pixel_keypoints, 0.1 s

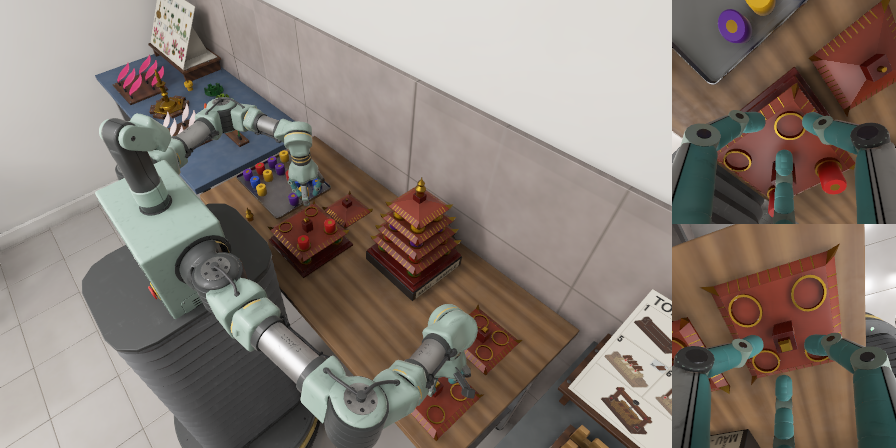R 245 367 1047, 6 68 73, -99 -5 12, 46, tips 0 -31 146, 27 15 146, -26 15 146. L -94 -93 1438, 6 67 74, 86 -41 30, 42, tips 0 29 146, 25 -15 147, -25 -14 147. Base. Camera 1118, -6 -68 -73

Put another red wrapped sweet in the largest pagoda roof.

R607693500617729499586726500t500500500i500500500m500499500 L455402532468439530451449532t500500500i499501500m500500500 B500500500
